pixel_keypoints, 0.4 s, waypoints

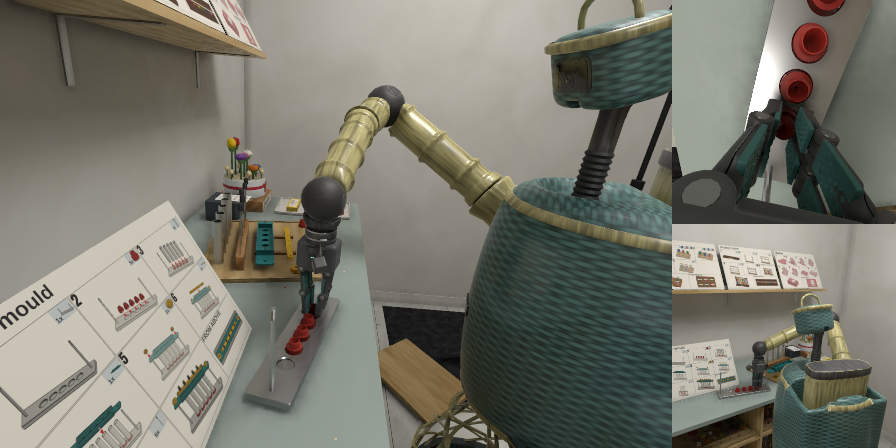R -45 168 773, -10 94 34, -96 -17 20, 17. Base. Camera 474, 8 -93 -35

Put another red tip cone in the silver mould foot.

R482540501488620500468613502 B500500500
